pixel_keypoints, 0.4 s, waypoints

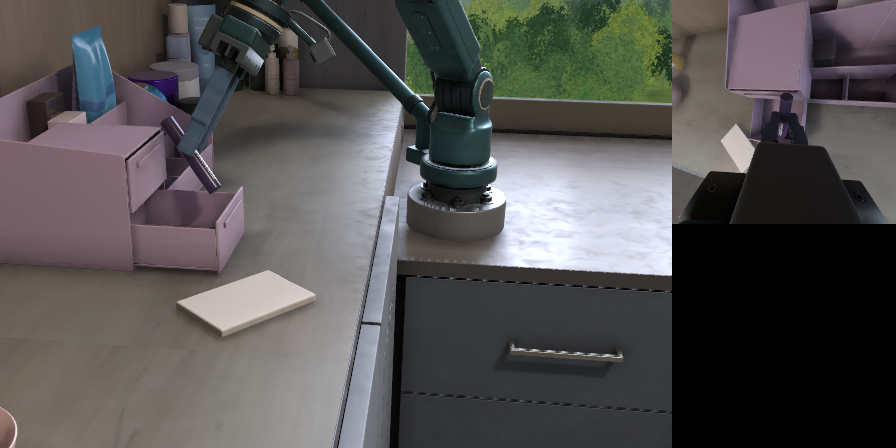R -155 -86 915, -46 89 6, 10 -1 100, 15. Camera 369, 1 -93 -37

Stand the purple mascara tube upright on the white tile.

R466259404382392398381389396
